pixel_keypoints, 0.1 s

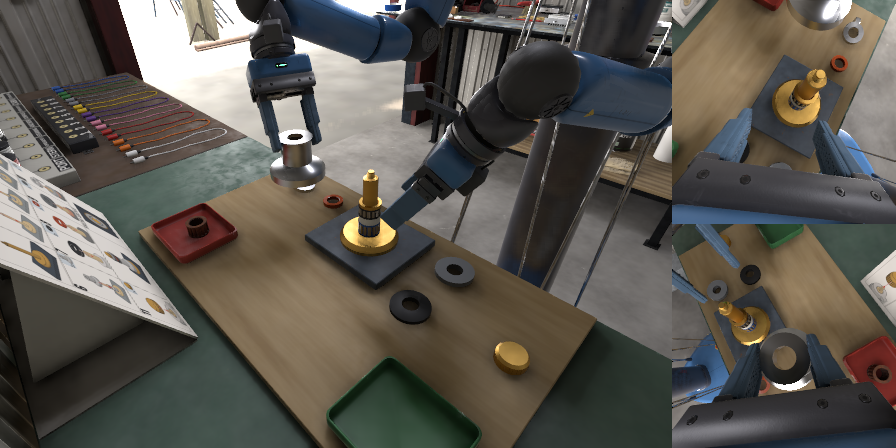R -63 -133 604, 24 97 7, -92 25 -30, 54. L 97 -32 551, -49 51 71, 46 -54 71, 76. Base. Camera 441, -3 -80 -60

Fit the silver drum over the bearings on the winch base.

R461234444501348443461360446 L632430464581481471558538467 B500500500
